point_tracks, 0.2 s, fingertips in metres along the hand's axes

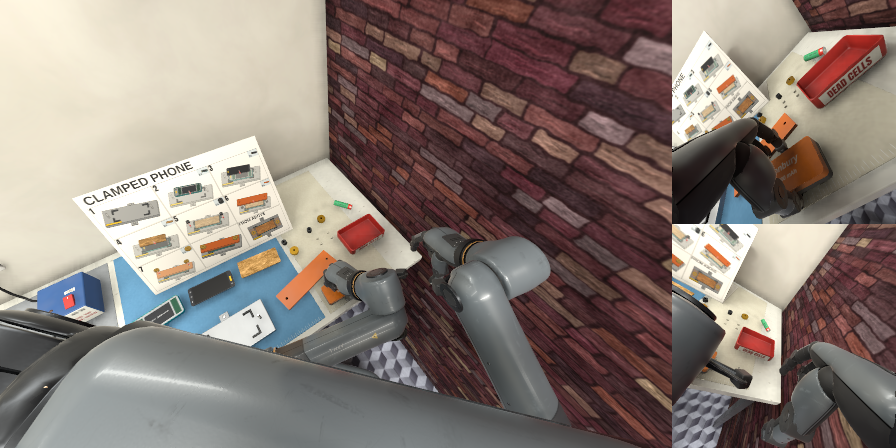R 205 86 566, 0 55 83, -22 -81 54, 46, tips 17 4 124, 27 88 125, 6 44 75, -13 40 67. L 10 172 687, -14 62 77, 64 65 -41, 34, tips 16 -10 123, 26 -76 125, 6 -45 64, -14 -42 57. Base. Head 12 56. Camera 1506, 0 -56 -83
0: (444.1, 233.3, 0.466)
1: (430.9, 274.0, 0.548)
2: (419.0, 248.2, 0.584)
3 thumb: (0.017, 0.004, 0.124)
4 index: (0.027, 0.088, 0.125)
5 middle: (0.006, 0.044, 0.075)
6 ring: (-0.013, 0.040, 0.067)
10: (345.8, 264.0, 0.594)
11: (344.9, 292.8, 0.676)
12: (332.3, 278.2, 0.698)
13 thumb: (0.016, -0.010, 0.123)
14 index: (0.026, -0.076, 0.125)
15 middle: (0.006, -0.045, 0.064)
16 ring: (-0.014, -0.042, 0.057)
base: (0.000, 0.000, 0.000)
head: (0.210, 0.976)

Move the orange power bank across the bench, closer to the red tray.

0: (444.0, 233.2, 0.466)
1: (430.9, 273.9, 0.548)
2: (419.0, 248.1, 0.584)
3 thumb: (0.017, 0.004, 0.123)
6 ring: (-0.013, 0.039, 0.067)
10: (345.9, 264.0, 0.594)
11: (345.4, 293.3, 0.675)
12: (331.8, 277.7, 0.699)
13 thumb: (0.017, -0.006, 0.123)
14 index: (0.027, -0.082, 0.125)
15 middle: (0.006, -0.045, 0.066)
16 ring: (-0.013, -0.042, 0.059)
head: (0.209, 0.975)
